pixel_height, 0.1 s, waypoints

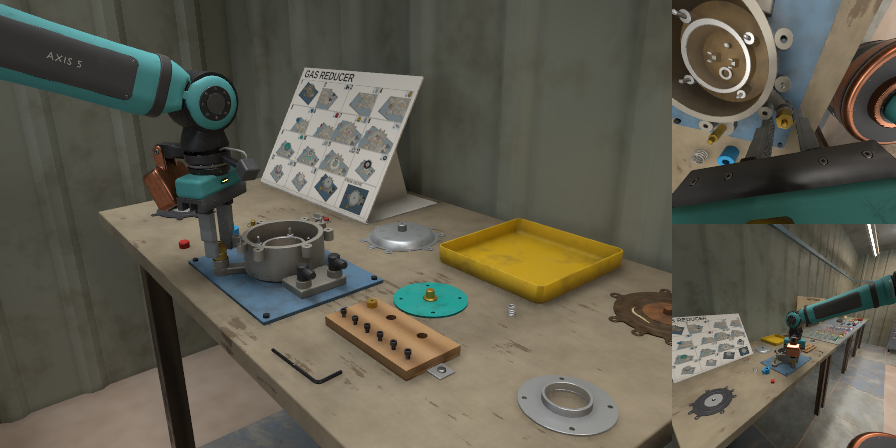R -197 330 843, 0 100 0, -43 0 -90, 29. Base. Camera 383, -2 34 94, 100 5 0

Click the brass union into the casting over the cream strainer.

R218243055500501501500 B501501500
